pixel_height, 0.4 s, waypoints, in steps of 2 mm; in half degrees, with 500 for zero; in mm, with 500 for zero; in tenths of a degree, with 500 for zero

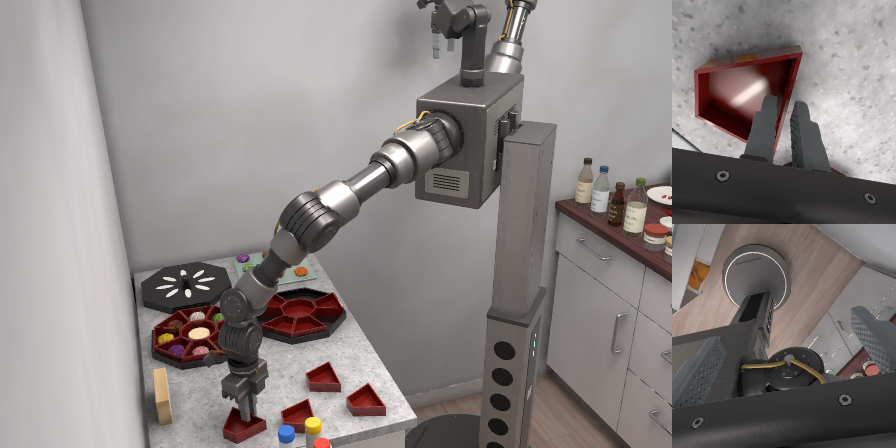R 313 398 2087, 0 100 0, 48 0 88, 110. L -237 1046 1245, 0 100 0, 52 0 85, 14. Base. Camera 1936, -1 42 91, 100 3 0

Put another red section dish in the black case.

R443050769 L247410448500500500486 B500500500
